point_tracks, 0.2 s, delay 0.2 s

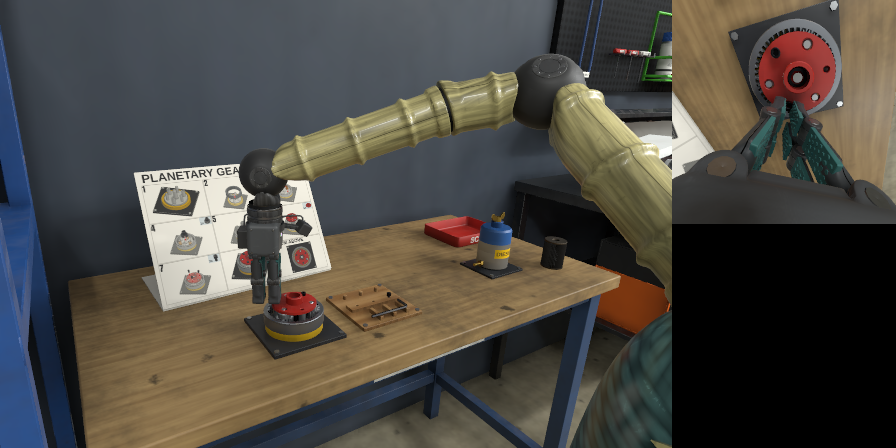R -132 131 866, -2 95 30, 1 30 -95, 9. Base. Camera 473, 3 -95 -31
0: (264.5, 232.0, 0.830)
1: (267.0, 288.3, 0.880)
2: (264.9, 295.0, 0.852)
base: (0.000, 0.000, 0.000)

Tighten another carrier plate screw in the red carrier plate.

0: (267.6, 229.1, 0.841)
1: (276.4, 284.6, 0.892)
2: (261.2, 291.2, 0.864)
